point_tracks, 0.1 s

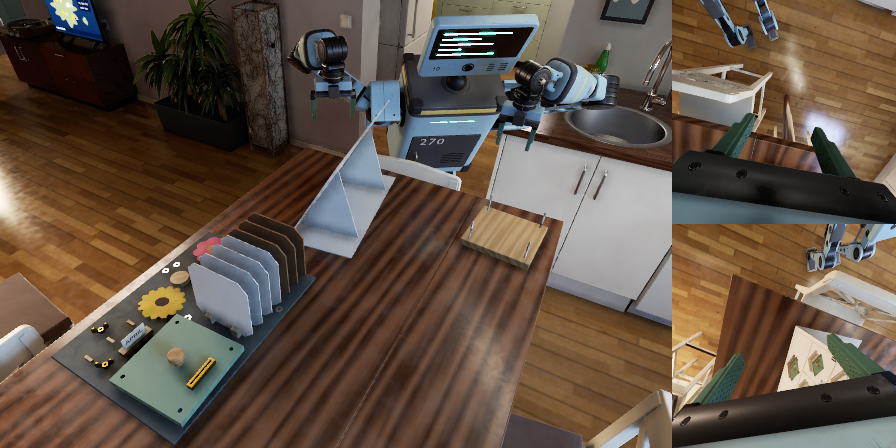R -9 -347 1392, 0 78 63, 100 -5 5, 110. L 543 -248 1326, 0 77 63, 88 30 -36, 76. Base. Camera 780, 0 -78 -63
0: (332.0, 78.4, 1.317)
1: (312.1, 115.9, 1.389)
2: (352.4, 114.5, 1.396)
10: (522.8, 105.3, 1.250)
11: (528.4, 146.0, 1.309)
12: (496.1, 138.8, 1.343)
base: (0.000, 0.000, 0.000)

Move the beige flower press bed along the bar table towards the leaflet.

0: (331.9, 78.4, 1.317)
1: (312.1, 116.0, 1.389)
2: (352.3, 114.5, 1.396)
10: (518.0, 113.7, 1.220)
11: (521.4, 156.1, 1.273)
12: (493.6, 146.5, 1.318)
